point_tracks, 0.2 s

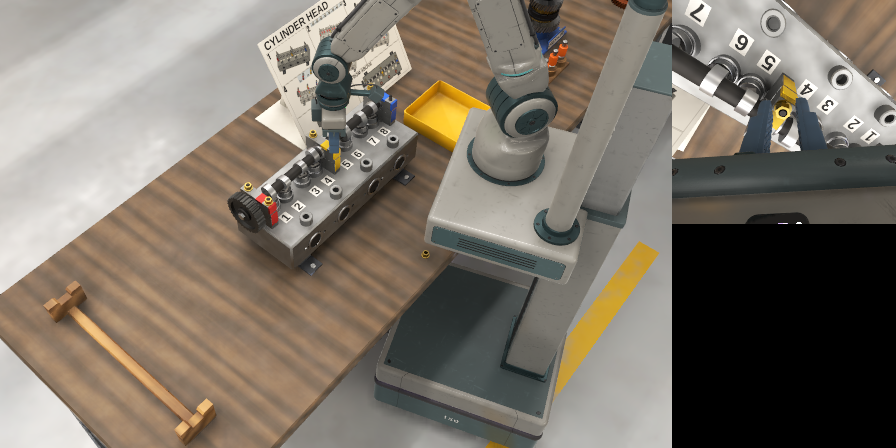R -4 -174 1525, 1 61 79, 1 79 -61, 22. Base. Camera 1312, 0 -61 -80
0: (332.5, 99.8, 1.430)
1: (333.0, 134.5, 1.538)
2: (333.2, 148.8, 1.512)
base: (0.000, 0.000, 0.000)

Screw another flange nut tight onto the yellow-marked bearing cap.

0: (332.5, 99.8, 1.430)
1: (333.0, 133.8, 1.540)
2: (333.1, 149.7, 1.511)
